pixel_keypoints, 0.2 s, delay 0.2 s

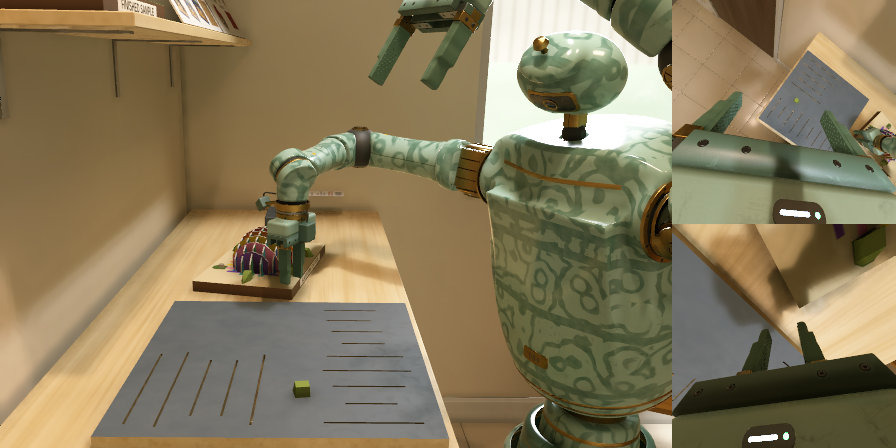R -89 102 1251, -3 97 26, 47 -21 86, 37. L 81 -176 731, -49 87 -1, -43 -24 87, 110. Base. Camera 490, 2 -97 -26

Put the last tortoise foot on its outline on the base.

R458506419445605421467593418 L617147500 B500500500
